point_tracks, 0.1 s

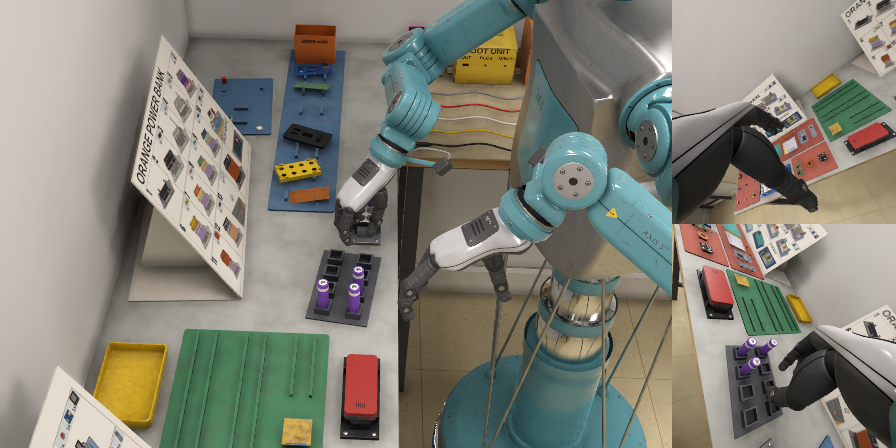R 39 16 1566, -1 73 68, -84 37 -41, 17, tips 15 25 124, 16 69 125, 6 44 73. L 142 88 1121, -1 74 67, 99 -10 13, 96, tips 15 12 123, 21 -106 124, 4 -106 125. Base. Camera 1997, 1 -74 -67
0: (360.9, 177.1, 1.484)
1: (368.0, 228.6, 1.573)
2: (349.6, 236.9, 1.558)
3: (0.015, 0.025, 0.124)
4: (0.016, 0.069, 0.125)
5: (0.006, 0.044, 0.073)
10: (465.8, 222.4, 1.040)
11: (502.5, 292.4, 1.128)
12: (407.3, 303.0, 1.113)
13: (0.015, 0.012, 0.123)
14: (0.021, -0.106, 0.124)
15: (0.004, -0.106, 0.125)
base: (0.000, 0.000, 0.000)

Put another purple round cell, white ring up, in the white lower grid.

0: (360.4, 192.8, 1.468)
1: (366.7, 243.6, 1.558)
2: (349.7, 253.8, 1.540)
4: (0.016, 0.068, 0.125)
10: (465.5, 222.7, 1.040)
11: (502.5, 292.4, 1.128)
12: (407.3, 303.2, 1.113)
